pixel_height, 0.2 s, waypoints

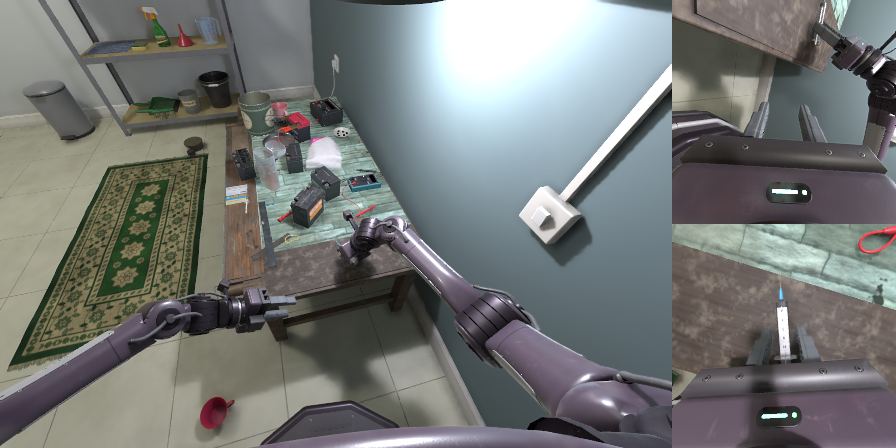R 42 734 514, -23 91 33, 81 -1 59, 34. L -126 666 297, 77 54 33, 46 -84 30, 42. Camera 749, 0 75 66, 100 0 0

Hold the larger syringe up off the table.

R348253016500500501492 L286306083
